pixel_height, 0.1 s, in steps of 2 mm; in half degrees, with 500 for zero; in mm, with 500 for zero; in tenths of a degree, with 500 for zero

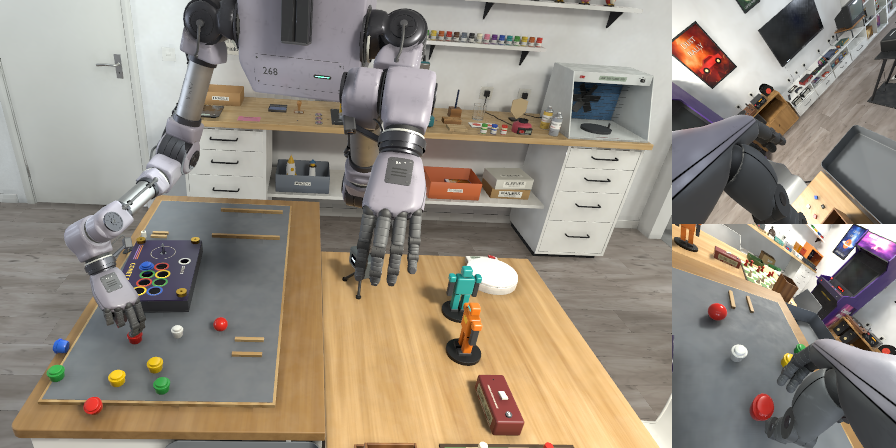R -423 775 868, 0 100 0, 74 0 -67, 40, tips 15 19 125, 23 75 125, 5 75 125, -11 40 66, -27 38 59. L 79 361 580, 0 100 0, 20 0 98, 96, tips 15 12 123, 26 -105 124, 5 -106 125, -16 -106 122, -40 -102 103. Base. Camera 1723, 3 48 87, 100 -7 0

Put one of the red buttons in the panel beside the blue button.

R131325468500500500499t500501500i500499500r500500500l500500500 L373250681 B500500500
